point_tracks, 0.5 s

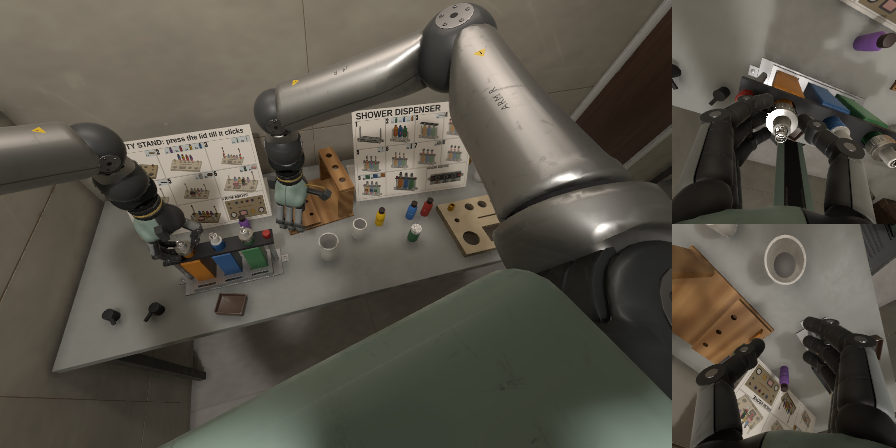R -103 -22 716, 0 57 82, -24 79 -56, 44, tips 0 -32 145, 23 30 147, 0 30 147, -23 30 147. L -376 54 654, -1 57 82, 86 -41 30, 33, tips 0 24 145, 23 -21 146, 0 -27 147, -23 -22 146. Base. Head -26 55. Camera 743, 0 -57 -82
0: (290.8, 184.0, 0.617)
1: (300.6, 205.9, 0.733)
2: (293.0, 224.4, 0.698)
3: (0.000, -0.032, 0.145)
4: (0.023, 0.030, 0.147)
5: (0.000, 0.030, 0.147)
6: (-0.023, 0.030, 0.147)
10: (156.2, 216.4, 0.555)
11: (193.7, 240.4, 0.662)
12: (171.4, 249.8, 0.646)
13: (0.000, 0.024, 0.145)
14: (0.023, -0.021, 0.146)
15: (0.000, -0.027, 0.147)
16: (-0.023, -0.022, 0.146)
base: (0.000, 0.000, 0.000)
head: (-0.446, 0.959)

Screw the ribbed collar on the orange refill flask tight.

0: (290.8, 184.0, 0.617)
1: (300.7, 205.9, 0.733)
2: (293.1, 224.3, 0.698)
6: (-0.023, 0.031, 0.147)
10: (156.1, 216.5, 0.555)
11: (188.7, 248.3, 0.649)
12: (177.4, 242.0, 0.659)
13: (0.000, 0.019, 0.144)
15: (0.000, -0.020, 0.145)
